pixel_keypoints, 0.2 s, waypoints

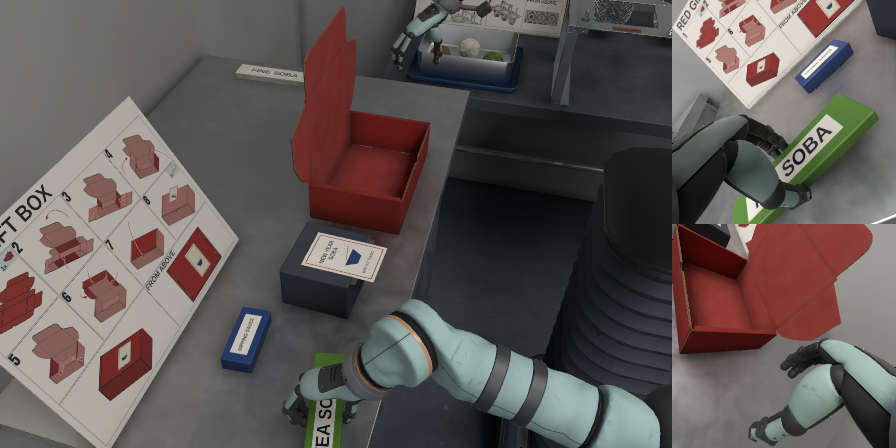R 168 -330 1286, 1 74 67, -96 20 -21, 65, tips 13 0 104, 18 78 105, 3 78 105. L -15 243 803, 0 74 67, 100 5 -7, 40, tips 13 -13 104, 17 -65 105, 3 -65 105. Base. Camera 1556, -1 -75 -67

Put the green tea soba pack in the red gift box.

R586172501599254500563262501t500500500i500499500m500500500 L484656454505751458469748457t501481496i500512498m500508498 B500500500
